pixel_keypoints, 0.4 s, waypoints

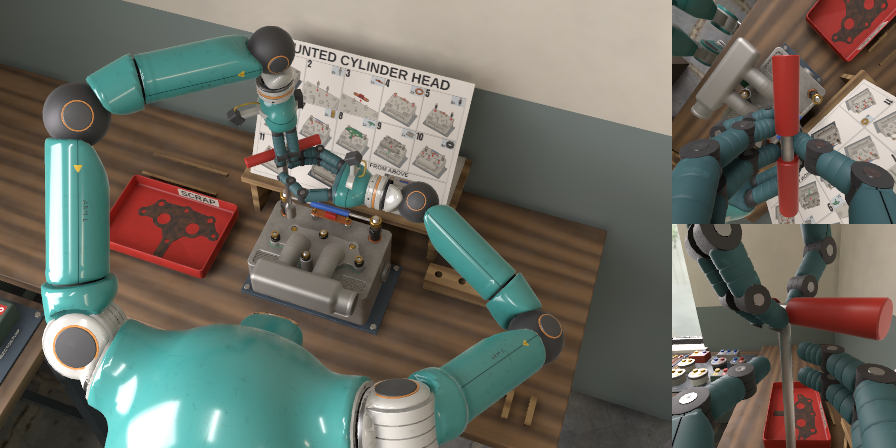R -81 -97 1507, -95 -25 19, 32 -78 54, 22, tips 0 -20 146, 12 19 147, -12 19 146. L -92 -126 1469, 2 58 82, -31 -77 55, 8, tips 0 14 145, 12 -13 146, -12 -10 146. Base. Camera 1531, -2 -58 -82

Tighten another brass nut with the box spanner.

R498456513430447512439417513t500500500i500501500m500501500 L421334514422402509432407516t500486494i500511496m500510496 B500500500
